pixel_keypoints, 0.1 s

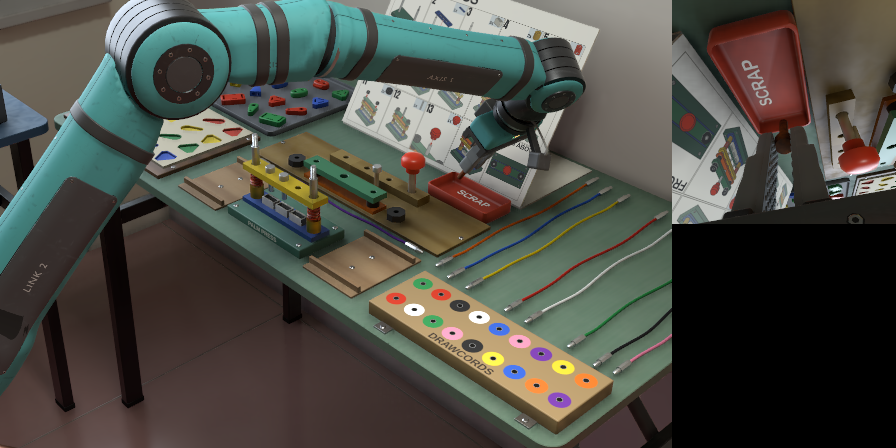R 214 -96 1571, -36 49 79, -77 33 -55, 12. Base. Camera 811, 1 -85 -52

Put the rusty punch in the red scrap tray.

R673348502640408501629416503 B500500500
